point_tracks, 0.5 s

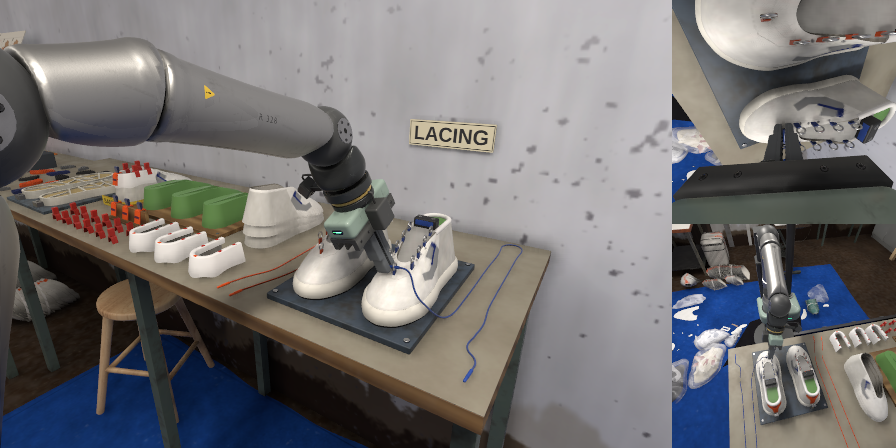R 76 60 632, 42 78 46, 52 -62 59, 4. Base. Camera 374, 0 -93 -36
0: (353.0, 199.4, 0.576)
1: (379.9, 266.6, 0.625)
2: (386.6, 256.5, 0.639)
base: (0.000, 0.000, 0.000)

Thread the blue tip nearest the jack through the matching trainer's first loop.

0: (332.6, 191.7, 0.566)
1: (364.8, 254.0, 0.625)
2: (364.1, 245.5, 0.641)
